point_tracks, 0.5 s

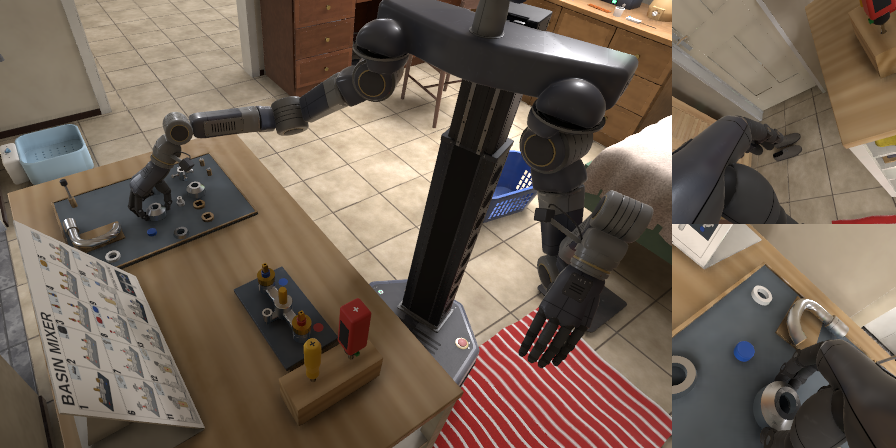R -483 -36 1199, -4 72 70, -80 40 -45, 43, tips 15 17 124, 24 75 125, 6 75 125, -9 40 59, -21 40 53. L 363 189 799, -4 72 69, 62 -52 58, 96, tips 15 12 123, 21 -106 124, 4 -106 125, -13 -107 122, -28 -104 102. Base. Camera 1693, 4 -72 -70
0: (142.8, 173.9, 1.115)
1: (166.0, 205.0, 1.213)
2: (143.0, 214.0, 1.184)
3: (0.015, 0.017, 0.124)
4: (0.024, 0.075, 0.125)
5: (0.006, 0.075, 0.125)
6: (-0.009, 0.040, 0.059)
7: (-0.021, 0.040, 0.053)
10: (565.3, 287.4, 0.716)
11: (549.6, 308.4, 0.833)
12: (526.2, 351.4, 0.766)
13: (0.015, 0.012, 0.123)
14: (0.021, -0.106, 0.124)
15: (0.004, -0.106, 0.125)
16: (-0.013, -0.107, 0.122)
17: (-0.028, -0.104, 0.102)
base: (0.000, 0.000, 0.000)

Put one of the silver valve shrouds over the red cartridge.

0: (150.1, 168.4, 1.061)
1: (170.7, 202.2, 1.156)
2: (152.9, 209.9, 1.133)
3: (0.016, 0.031, 0.122)
4: (0.023, 0.068, 0.124)
5: (0.006, 0.068, 0.123)
6: (-0.010, 0.042, 0.056)
7: (-0.021, 0.041, 0.051)
10: (565.4, 287.4, 0.716)
11: (549.7, 308.4, 0.833)
12: (526.3, 351.4, 0.766)
